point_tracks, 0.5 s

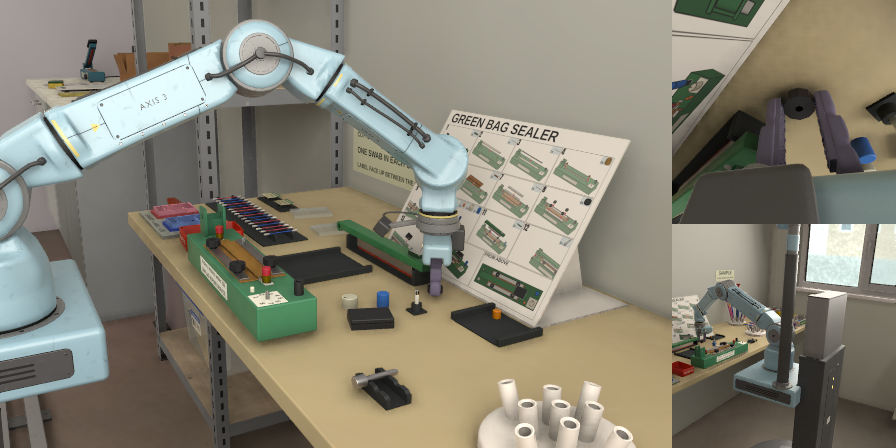R 163 94 1104, 0 96 28, -14 28 -95, 23. Base. Camera 417, 0 -96 -28
0: (437.3, 209.8, 1.071)
1: (434.2, 275.7, 1.125)
2: (434.3, 285.1, 1.084)
base: (0.000, 0.000, 0.000)

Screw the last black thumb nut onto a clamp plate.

0: (432.5, 189.4, 1.064)
1: (428.7, 258.9, 1.107)
2: (430.4, 263.0, 1.088)
